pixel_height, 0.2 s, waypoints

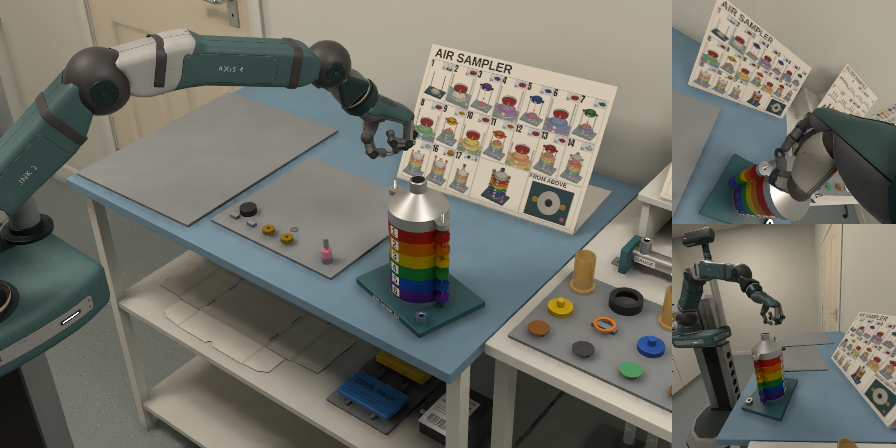R 50 822 1416, 0 100 0, 92 1 38, 4, tips 17 33 106, 19 59 108, 6 44 67. Base. Camera 1085, -3 56 83, 100 6 0

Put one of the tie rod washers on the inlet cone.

R396175229500501499497t500501499i500497498m500500499 B500500500
